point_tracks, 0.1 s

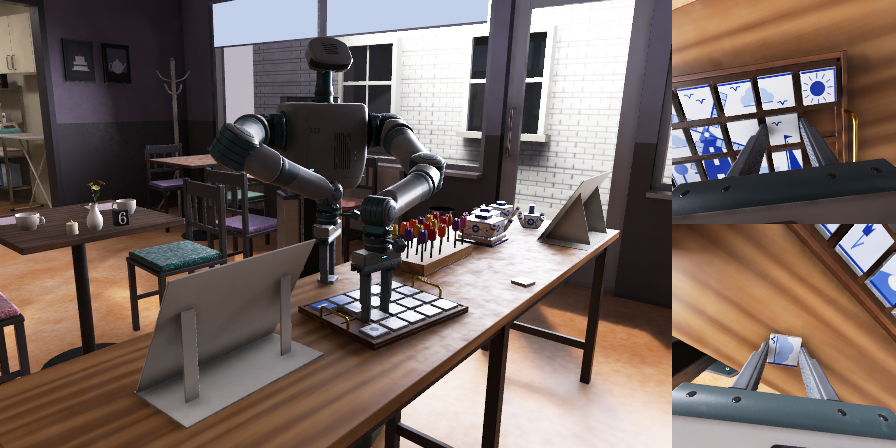R -26 159 1589, -1 97 23, -28 22 -93, 51. L 98 222 1287, -1 97 23, -76 14 -64, 54. Base. Camera 1276, 1 -97 -23
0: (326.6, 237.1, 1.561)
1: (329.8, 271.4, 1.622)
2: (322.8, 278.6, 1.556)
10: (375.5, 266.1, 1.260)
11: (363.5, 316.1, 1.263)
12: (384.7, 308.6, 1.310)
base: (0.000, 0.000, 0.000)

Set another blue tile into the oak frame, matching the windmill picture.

0: (327.3, 229.1, 1.546)
1: (329.7, 264.4, 1.603)
2: (324.2, 270.5, 1.545)
10: (375.7, 255.6, 1.254)
11: (363.6, 305.9, 1.257)
12: (384.9, 298.7, 1.304)
